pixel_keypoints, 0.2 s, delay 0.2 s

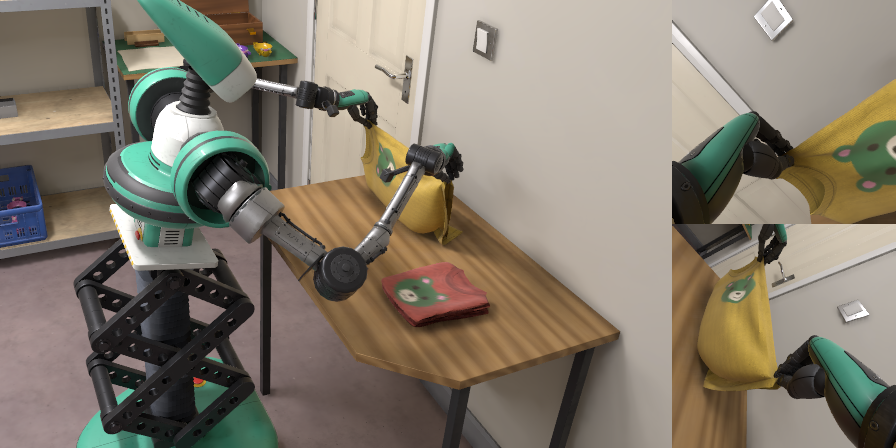R 269 -111 1802, 48 55 69, -2 -77 63, 0, tips 13 46 123, 21 50 126, 2 50 127, -12 47 122, -28 49 109. L 101 -289 2091, 47 60 65, -77 64 -3, 0, tips 15 -37 125, 22 -52 126, 4 -52 126, -12 -47 122, -28 -49 109. Base. Camera 1799, 5 -86 -51

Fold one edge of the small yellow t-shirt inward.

R572412502592461502592451502t508538475i497475487m503484491r500501500l500501500 L501324501517372501523366501t507454473i496528486m500515492r500500500l500500500
